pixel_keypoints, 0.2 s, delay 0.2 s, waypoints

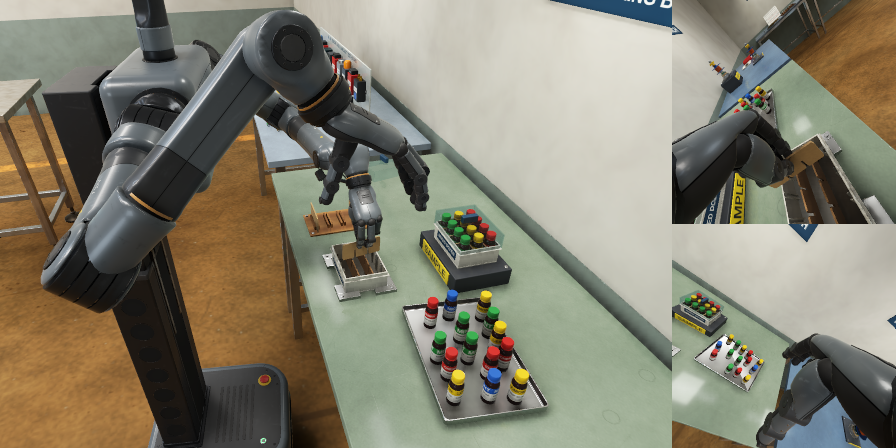R 47 -42 614, 1 83 55, 99 -7 9, 96, tips 17 -13 122, 29 106 123, 6 107 125, -18 107 121. L 63 43 1150, 2 83 56, -34 -52 79, 0, tips 17 -39 123, 24 -54 125, 6 -54 124, -13 -42 57. Base. Camera 797, -1 -83 -56

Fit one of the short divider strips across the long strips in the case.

R538323501492456501575448501 L526473492524531492526538491t502489496i499507498m500504498r500502502 B500500500
